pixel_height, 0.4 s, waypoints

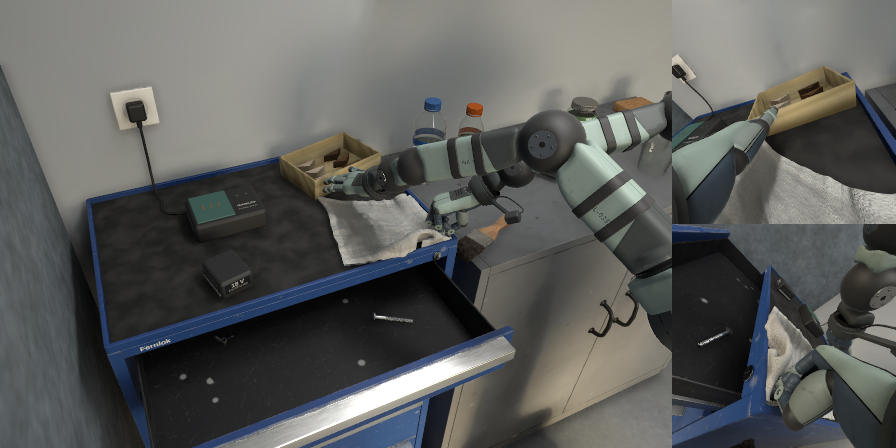R 209 675 836, -18 98 1, -98 -18 6, 0, tips 18 36 68, 17 28 99, 5 36 62, -8 34 56. L 62 662 951, 17 90 40, 85 8 -52, 25, tips 46 -87 63, 22 -118 84, 4 -130 81, -15 -122 81. Camera 806, 0 61 79, 100 0 0

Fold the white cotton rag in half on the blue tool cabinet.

R438242114500500498500t500501500i497507504m500500500r500500500 L360195141500500500501t500500500i501498497m500500503r500499499
